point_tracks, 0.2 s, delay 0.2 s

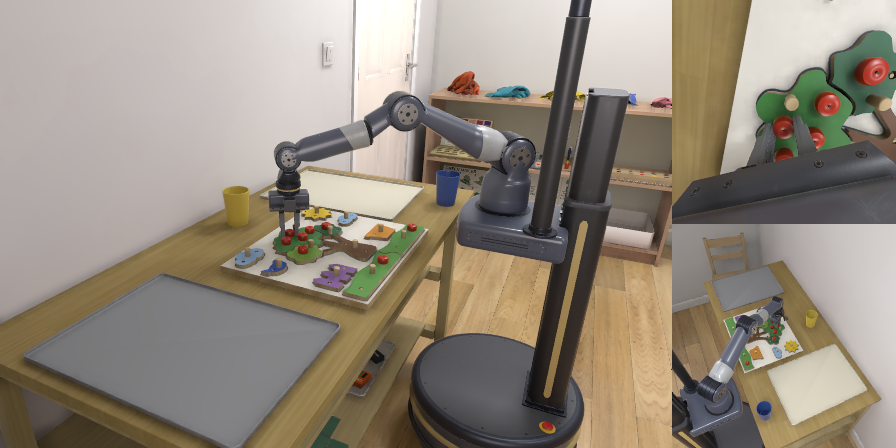R -133 22 1446, -1 92 39, 99 -6 16, 28. Base. Camera 1449, 1 -92 -39
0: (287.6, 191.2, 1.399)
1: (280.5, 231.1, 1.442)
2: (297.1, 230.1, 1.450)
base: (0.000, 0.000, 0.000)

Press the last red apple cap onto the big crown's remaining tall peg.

0: (288.0, 193.5, 1.403)
1: (285.7, 232.9, 1.448)
2: (292.6, 232.5, 1.451)
